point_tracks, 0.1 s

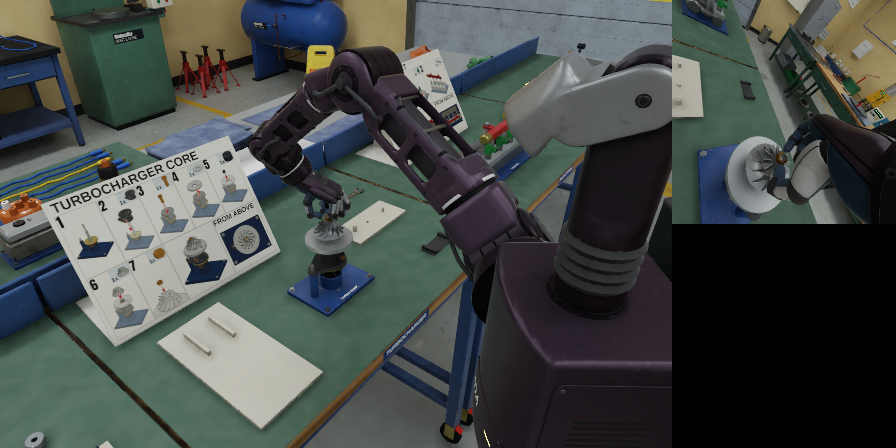R -17 -9 1017, 4 84 54, 100 -2 -3, 11, tips 15 23 90, 14 57 92, 5 37 58, -8 34 51, -18 33 45. Base. Camera 716, -3 -84 -54
0: (323.7, 164.9, 0.953)
1: (318.8, 218.8, 1.018)
2: (334.2, 218.5, 1.017)
3: (0.015, 0.023, 0.090)
4: (0.014, 0.057, 0.092)
5: (0.005, 0.037, 0.058)
6: (-0.008, 0.034, 0.051)
7: (-0.018, 0.033, 0.045)
base: (0.000, 0.000, 0.000)

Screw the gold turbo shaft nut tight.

0: (323.9, 165.4, 0.953)
1: (319.2, 219.6, 1.017)
2: (334.3, 218.7, 1.018)
3: (0.014, 0.023, 0.090)
4: (0.015, 0.056, 0.092)
5: (0.005, 0.037, 0.061)
6: (-0.008, 0.034, 0.053)
7: (-0.019, 0.034, 0.046)
